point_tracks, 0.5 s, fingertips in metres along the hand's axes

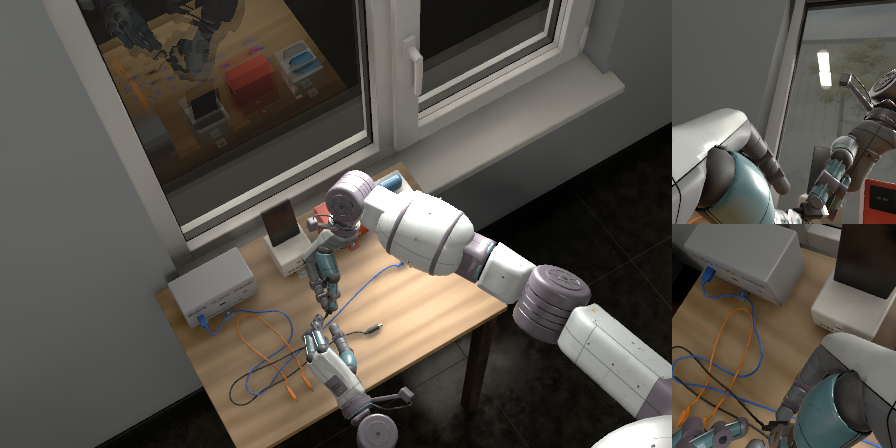R -14 163 2033, 16 98 12, -53 -2 85, 0, tips 22 46 153, 24 71 154, 9 55 83. L -20 214 2007, -12 -66 74, 76 42 50, 8, tips 22 -38 153, 23 -79 155, 8 -54 93. Base. Camera 1946, -7 -46 -88
0: (319.3, 244.8, 2.019)
1: (330.7, 300.8, 2.025)
2: (325.8, 299.9, 2.042)
3 thumb: (0.022, 0.046, 0.153)
4 index: (0.024, 0.071, 0.154)
5 middle: (0.009, 0.055, 0.083)
10: (332.4, 370.2, 1.918)
11: (330.8, 328.2, 2.014)
12: (320.3, 323.2, 2.000)
13 thumb: (0.022, -0.038, 0.153)
14 index: (0.023, -0.079, 0.155)
15 middle: (0.008, -0.054, 0.093)
base: (0.000, 0.000, 0.000)

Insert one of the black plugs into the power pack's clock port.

0: (319.3, 244.8, 2.019)
1: (330.7, 300.7, 2.025)
2: (325.8, 299.9, 2.042)
3 thumb: (0.023, 0.049, 0.152)
4 index: (0.024, 0.068, 0.153)
10: (335.8, 362.5, 1.933)
11: (331.3, 321.7, 2.030)
12: (321.0, 317.0, 2.015)
14 index: (0.024, -0.079, 0.154)
